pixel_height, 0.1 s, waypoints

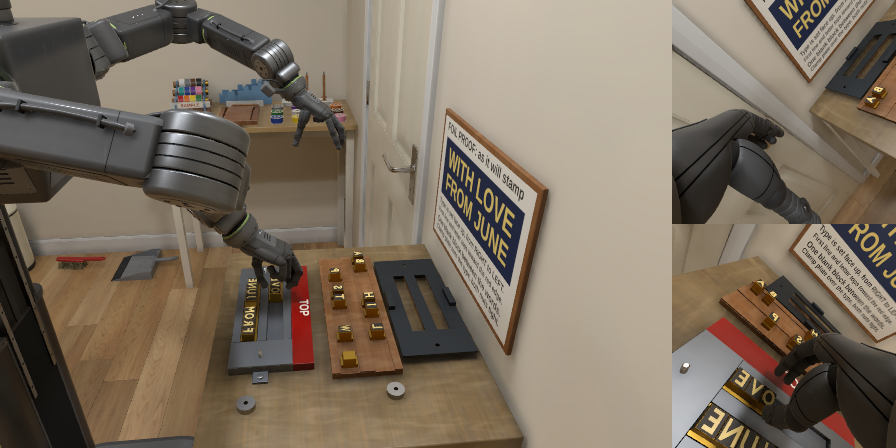R -109 505 723, 1 100 0, 100 -1 8, 32, tips 13 17 104, 20 62 106, 5 61 105, -8 34 56, -18 33 50. L -42 342 1032, 0 100 0, -99 0 16, 81, tips 13 10 103, 18 -89 104, 3 -90 105, -11 -90 102, -24 -88 86. Base. Camera 555, 0 47 88, 100 0 0

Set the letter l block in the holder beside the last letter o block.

R284281058500499501499t500499500i500500500m500500500r500500500l500500500 L317143213500500500500 B500500500
